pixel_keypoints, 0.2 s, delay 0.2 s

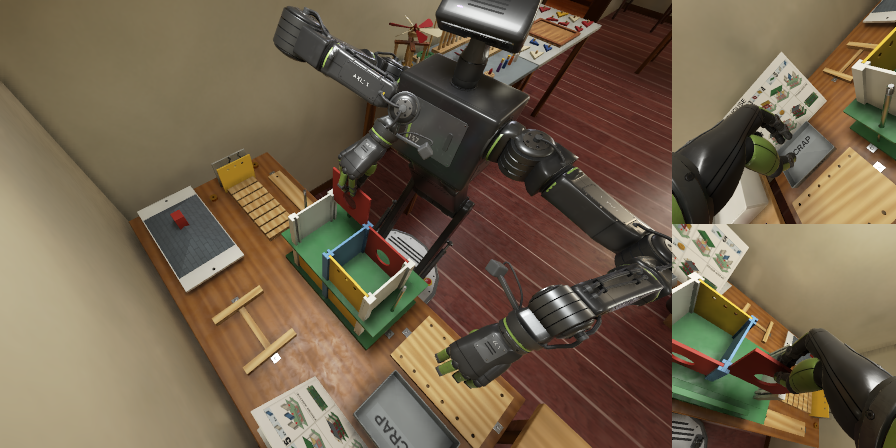R 44 -90 763, -14 51 85, -81 44 -40, 1, tips 15 38 125, 24 53 126, 7 55 126, -10 43 56, -22 42 51. L 229 266 595, -5 57 82, 90 -33 28, 21, tips 15 -29 124, 24 -64 126, 7 -65 125, -10 -41 66, -22 -39 60. Base. Camera 939, 4 -57 -82

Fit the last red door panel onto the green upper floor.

R524426580517467567513470571t503517494i497489496m499493497r500500501l500500500 L640677500623691501605706499t500501500i500499500r500500500l501500500
